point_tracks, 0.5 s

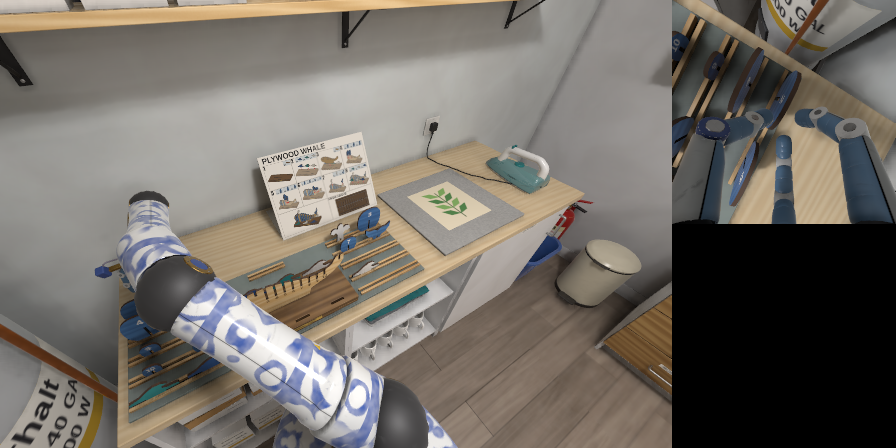R -493 169 709, -36 81 46, -49 -59 64, 26, tips 0 -21 146, 18 11 146, -18 10 146. Base. Camera 730, 0 -74 -68
0: (145.4, 253.3, 0.654)
1: (143.4, 295.6, 0.695)
2: (142.6, 282.3, 0.724)
3: (0.000, -0.021, 0.146)
4: (0.018, 0.011, 0.146)
5: (-0.018, 0.010, 0.146)
base: (0.000, 0.000, 0.000)

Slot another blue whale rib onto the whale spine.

0: (149.9, 259.9, 0.668)
1: (147.6, 299.0, 0.713)
2: (147.0, 289.4, 0.734)
3: (0.000, -0.013, 0.146)
4: (0.013, 0.007, 0.146)
5: (-0.012, 0.007, 0.146)
